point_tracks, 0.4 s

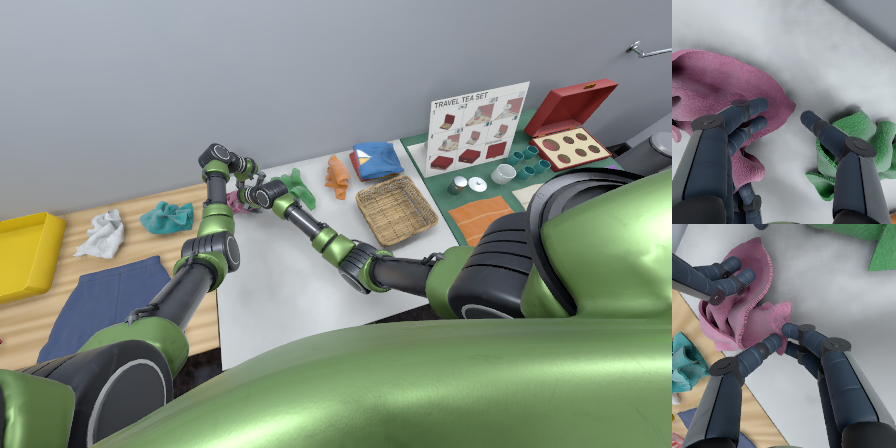R -320 -65 878, -28 21 94, 93 32 21, 0, tips 0 -11 145, 12 6 147, -12 4 147. L -340 -152 948, -6 41 91, 78 -55 30, 36, tips 0 27 145, 12 -25 147, -12 -26 147. Base. Camera 1602, 0 -44 -90
0: (249.7, 196.2, 0.766)
1: (249.2, 205.3, 0.876)
2: (254.4, 207.0, 0.880)
3: (0.000, -0.011, 0.145)
4: (0.012, 0.006, 0.147)
5: (-0.012, 0.004, 0.147)
10: (244.3, 168.1, 0.839)
11: (259.0, 182.9, 0.956)
12: (247.0, 189.7, 0.940)
13: (0.000, 0.027, 0.145)
14: (0.012, -0.025, 0.147)
15: (-0.012, -0.026, 0.147)
base: (0.000, 0.000, 0.000)

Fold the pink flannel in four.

3: (0.000, 0.018, 0.128)
4: (0.012, -0.017, 0.134)
5: (-0.012, -0.019, 0.134)
10: (246.0, 171.1, 0.854)
11: (260.2, 185.3, 0.971)
12: (248.4, 192.0, 0.955)
13: (0.000, 0.027, 0.146)
